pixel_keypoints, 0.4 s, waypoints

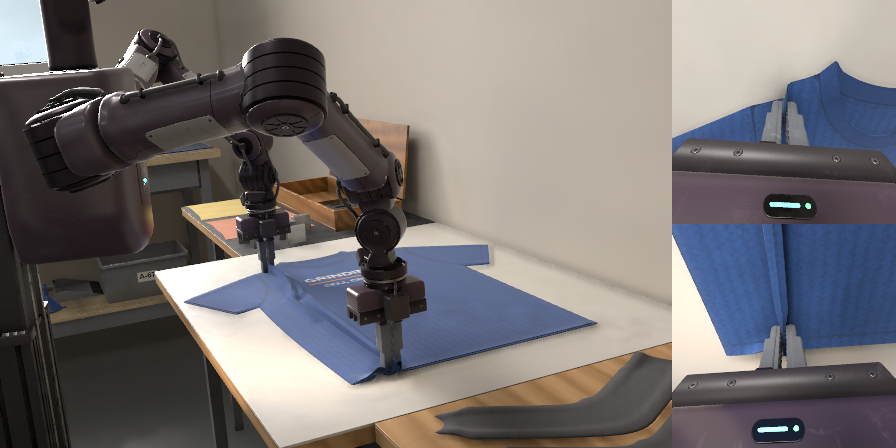R 83 206 1182, 8 97 22, 92 -16 36, 5. L -153 96 1742, 9 97 23, 92 -17 36, 5. Base. Camera 1307, -8 -97 -22

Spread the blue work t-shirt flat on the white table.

R549586500545701499563694500 L427483501439558501425561500 B500500500
